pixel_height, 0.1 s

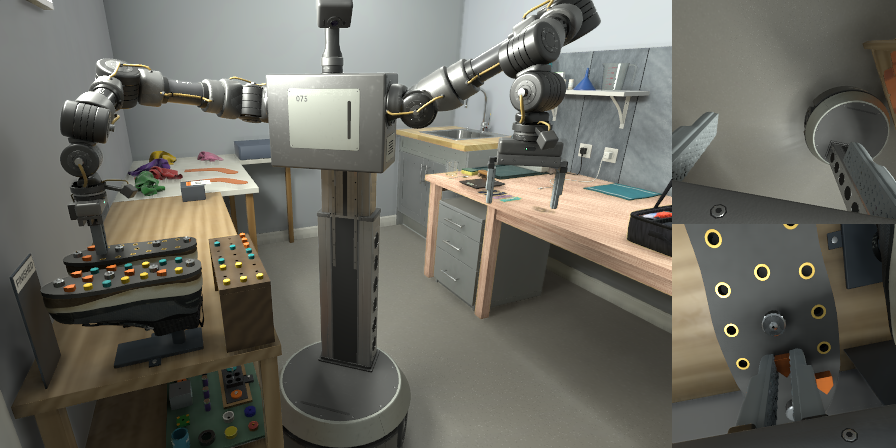R -550 369 868, -1 100 -1, 36 -1 -93, 12. L 374 241 793, 0 100 0, -95 0 33, 110. Base. Camera 569, 0 34 94, 100 1 0

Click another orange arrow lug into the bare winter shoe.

R103255179501500499488 L520199328500500500500 B500500500
